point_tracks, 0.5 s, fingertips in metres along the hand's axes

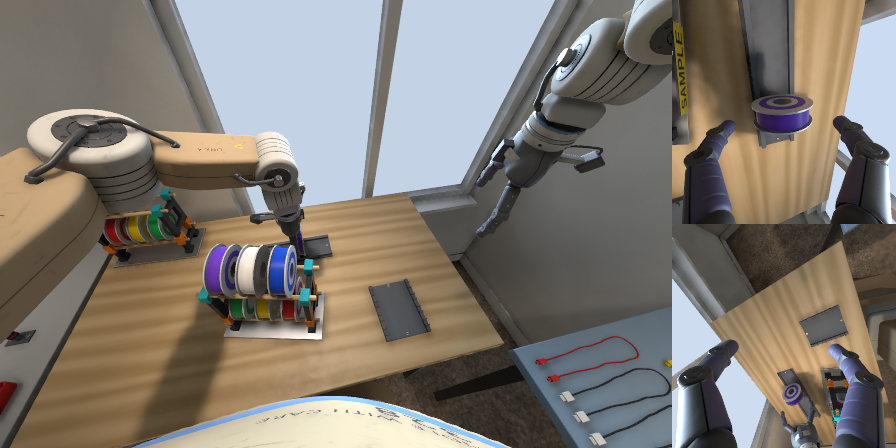R 280 -37 427, 1 53 85, -32 80 -50, 107, tips 0 -62 146, 0 62 147. L -122 27 646, -8 38 92, -20 -91 36, 116, tips 0 66 146, 0 -66 147. Base. Camera 1398, 0 -67 -74
0: (527.5, 153.3, 0.325)
1: (481.7, 179.7, 0.459)
2: (482.5, 230.8, 0.395)
3 thumb: (0.000, -0.062, 0.146)
4 index: (0.000, 0.062, 0.147)
10: (287.8, 214.9, 0.536)
11: (289.6, 211.3, 0.671)
12: (296.0, 254.8, 0.622)
13 thumb: (0.000, 0.066, 0.146)
14 index: (0.000, -0.066, 0.147)
base: (0.000, 0.000, 0.000)

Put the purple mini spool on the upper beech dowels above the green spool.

0: (527.2, 153.2, 0.325)
1: (481.6, 179.6, 0.459)
2: (482.4, 230.9, 0.395)
3 thumb: (0.000, -0.063, 0.146)
10: (292.3, 219.2, 0.554)
11: (293.2, 214.8, 0.689)
12: (299.7, 257.2, 0.641)
13 thumb: (0.000, 0.067, 0.146)
